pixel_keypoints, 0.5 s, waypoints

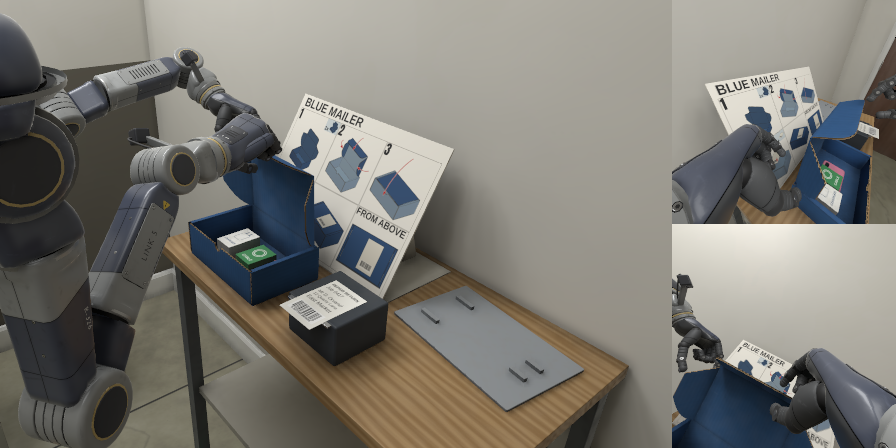R -130 -115 973, 24 28 93, 50 -85 13, 15, tips 15 26 124, 15 67 126, 6 44 74, -10 40 66, -22 39 60. L -196 -152 1195, 8 96 -26, -100 7 -5, 32, tips 15 -14 124, 15 -79 125, 6 -43 74, -10 -40 66, -21 -39 60. Base. Camera 1402, 4 -89 -46

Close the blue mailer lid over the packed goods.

R472348499455428484472396504t500489500i500512500m500500500r500500499l500500499 L404311500395390500417389500t500500500i500500500m500500499r500501500l500500500 B500500500
